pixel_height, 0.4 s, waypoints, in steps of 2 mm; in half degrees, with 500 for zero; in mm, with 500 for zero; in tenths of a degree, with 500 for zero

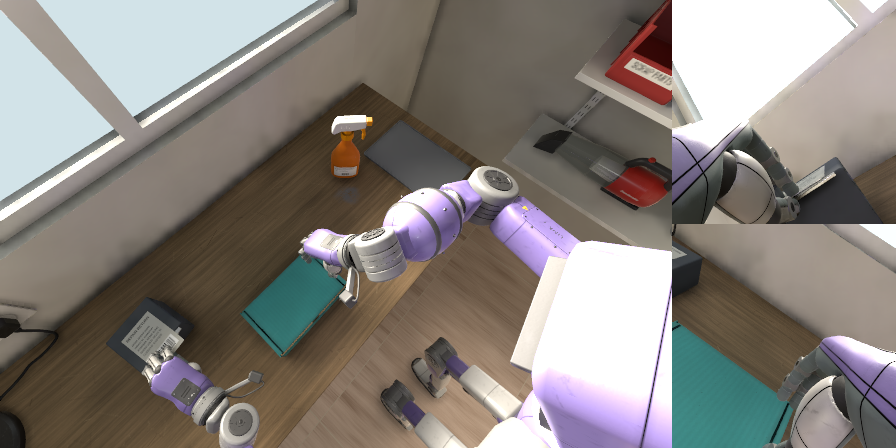R -25 648 184, -5 100 -7, -80 0 59, 44, tips 15 18 124, 21 76 125, 4 77 125, -12 77 121. L -342 693 4, -66 64 40, 54 77 -34, 0, tips 15 -38 123, 21 -52 126, 4 -54 126, -13 -50 121. Base. Camera 1577, 1 92 40, 100 -1 0

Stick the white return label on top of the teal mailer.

R320264464500499501499t500500500i501500501m500499500r500501501 L160355463500500499499t502484495i499512496m501508496r501501499 B500500500
